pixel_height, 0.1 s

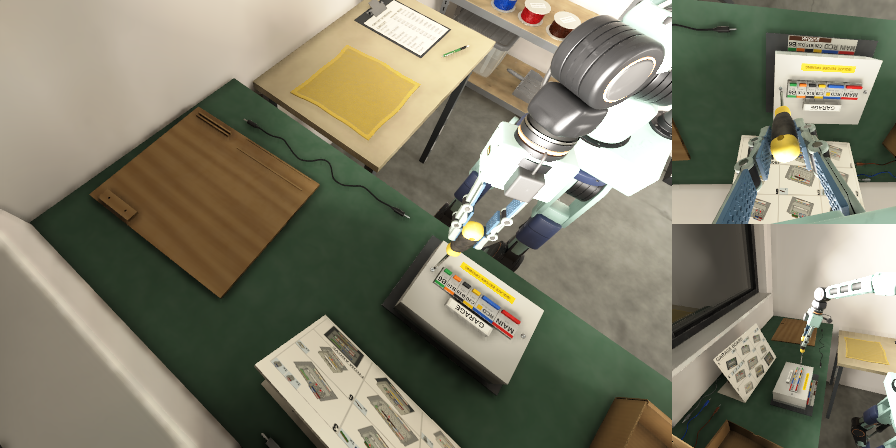R 251 478 213, -9 97 -24, 94 1 -35, 31. Base. Camera 755, 5 91 42, 100 -6 0

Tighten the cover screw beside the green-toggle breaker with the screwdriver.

R467231277499446499470 B500500500
